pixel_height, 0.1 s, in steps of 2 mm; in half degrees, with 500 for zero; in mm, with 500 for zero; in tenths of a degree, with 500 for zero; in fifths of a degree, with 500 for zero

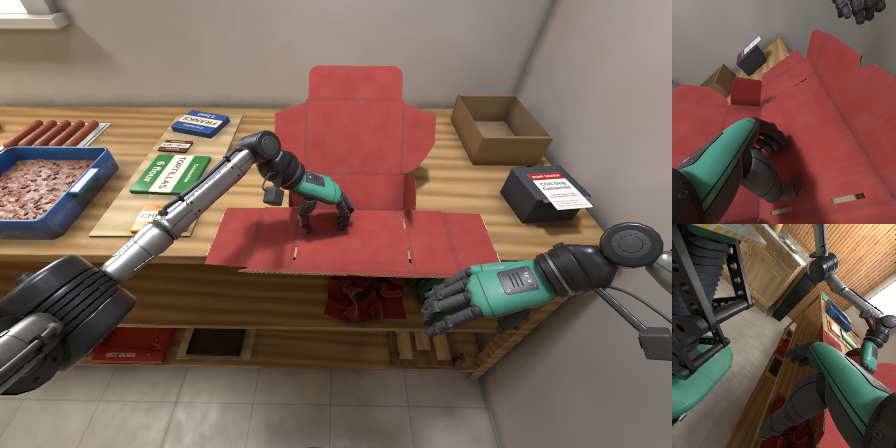R 201 448 198, -14 99 1, -99 -14 -4, 96, tips 15 -12 123, 22 106 124, 4 106 125, -12 107 122, -28 104 102. L -25 478 439, 1 100 -2, -99 1 -16, 53, tips 15 -13 124, 21 -80 125, 4 -81 125, -12 -82 122, -27 -84 109. Base. Head 3 43. Camera 1345, 0 73 68, 100 0 0

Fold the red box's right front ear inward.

R479325452499492484500t500501501m500500500r500500500l500500501 L323229427498500501504t500502500i500500500m500496501r500501500l500500500 B500500500
